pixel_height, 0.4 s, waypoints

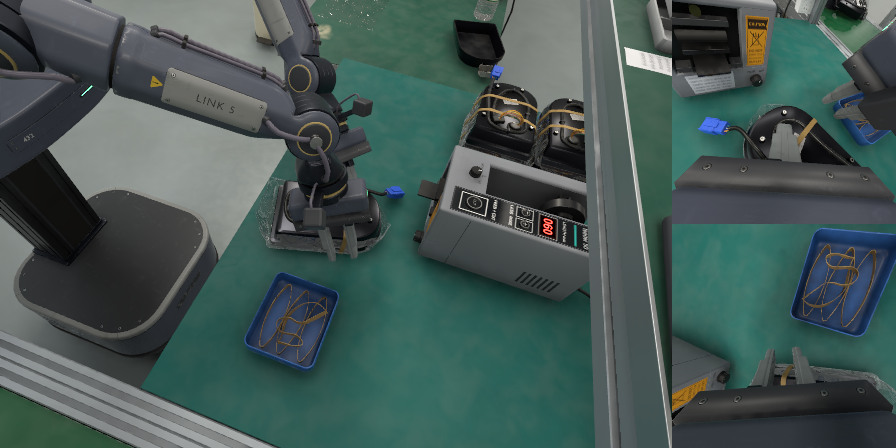R 50 536 315, 27 93 -25, -96 26 -5, 24. L 77 542 422, 40 63 -66, -75 -19 -64, 0. Camera 599, 6 82 56, 100 -7 0

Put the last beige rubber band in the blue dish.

R341242041500497477500 L355202051501500501501
